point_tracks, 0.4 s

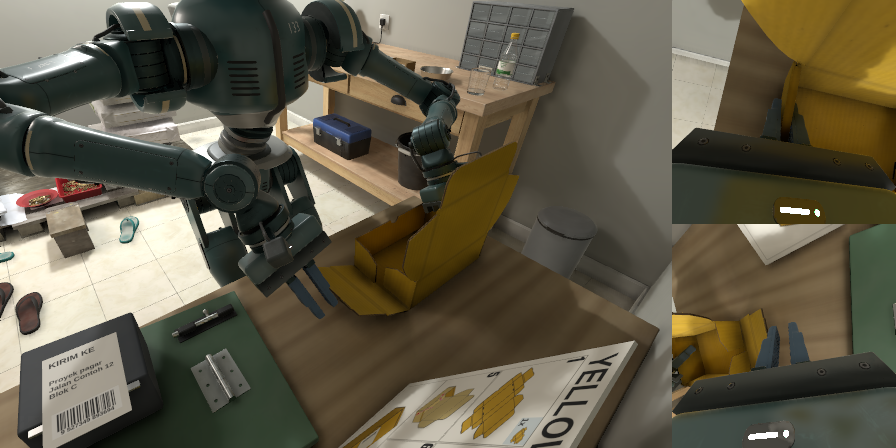R -19 113 503, 50 78 37, -73 61 -30, 14. L 257 25 725, 34 93 14, -76 36 -54, 9. Base. Camera 1286, 3 -81 -59
0: (273.7, 237.7, 0.459)
1: (330.4, 294.3, 0.508)
2: (312.4, 310.7, 0.498)
10: (443.1, 179.9, 0.707)
11: (456.5, 238.0, 0.717)
12: (464.6, 232.6, 0.732)
base: (0.000, 0.000, 0.000)

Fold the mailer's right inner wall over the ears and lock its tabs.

0: (278.6, 251.9, 0.477)
1: (332.1, 305.9, 0.526)
2: (316.3, 320.6, 0.517)
10: (443.0, 181.2, 0.709)
11: (456.8, 239.0, 0.719)
12: (464.3, 233.9, 0.734)
